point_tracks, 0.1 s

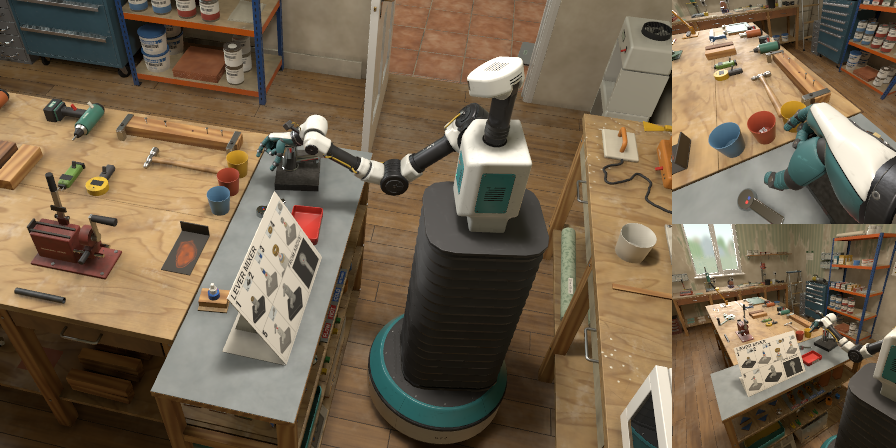R -240 -218 2218, -52 80 28, -60 -58 55, 47, tips 15 4 124, 15 90 125, 6 43 74, -10 41 66, -21 40 59. Base. Camera 1607, 2 -70 -72
0: (282.5, 129.8, 2.184)
1: (270.3, 164.6, 2.199)
2: (259.6, 154.2, 2.236)
3: (0.015, 0.004, 0.124)
4: (0.015, 0.090, 0.125)
5: (0.006, 0.043, 0.074)
6: (-0.010, 0.041, 0.066)
7: (-0.021, 0.040, 0.059)
base: (0.000, 0.000, 0.000)

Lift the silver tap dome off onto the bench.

0: (290.0, 116.2, 2.183)
1: (274.0, 149.4, 2.202)
2: (266.0, 138.2, 2.243)
3: (0.016, 0.003, 0.124)
4: (0.015, 0.090, 0.126)
5: (0.006, 0.043, 0.073)
6: (-0.010, 0.041, 0.065)
7: (-0.021, 0.039, 0.060)
